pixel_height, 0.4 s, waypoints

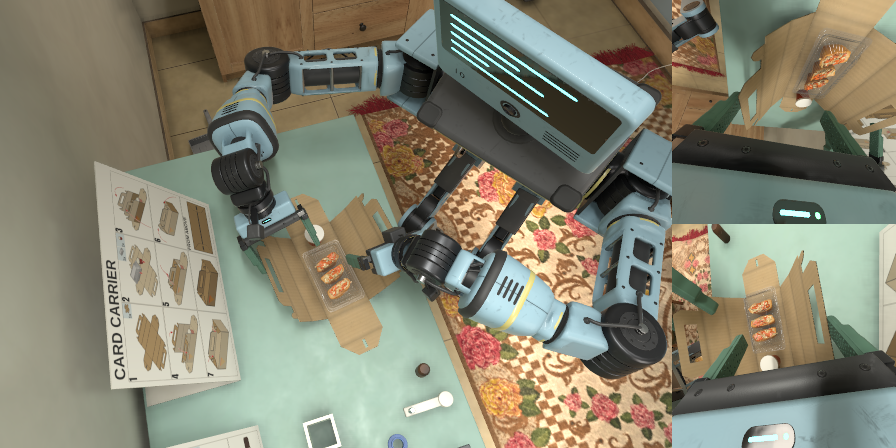R -94 880 335, 36 84 -41, -89 17 -43, 110. L 85 885 345, -36 84 40, -88 -17 -44, 110. Base. Camera 1016, 0 91 41, 100 0 0

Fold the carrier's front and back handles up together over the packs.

R316234160502501485500 L349257157499502517499 B500500500
